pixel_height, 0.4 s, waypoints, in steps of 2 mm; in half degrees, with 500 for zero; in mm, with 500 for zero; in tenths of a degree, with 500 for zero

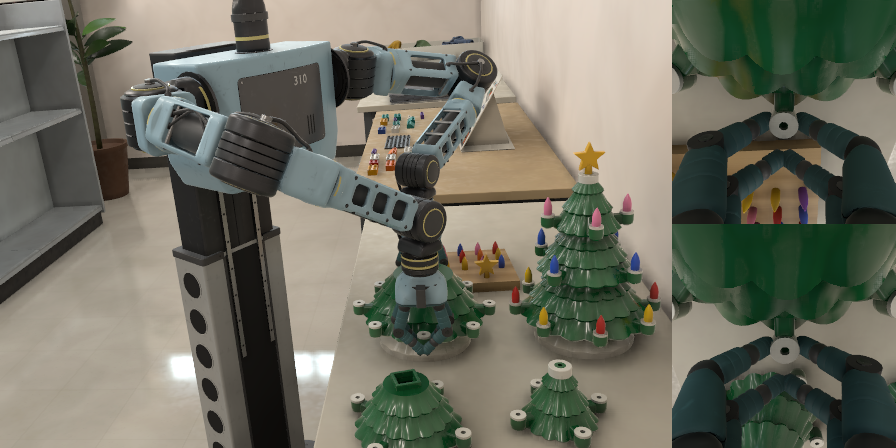R 95 579 1006, 0 100 0, 99 0 -11, 14, tips 19 -14 129, 19 16 130, -19 5 126, -19 -5 126. L 126 578 1280, 0 100 0, -99 0 11, 14, tips 19 15 129, 19 -15 130, -19 -5 126, -19 4 126. Base. Camera 1406, -3 33 94, 100 9 0

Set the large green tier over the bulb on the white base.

R423345411500500500486t500521489i500467479m500478484r500522484 L421276411500500500486t500478489i500534478m500524483r500476483 B500500500
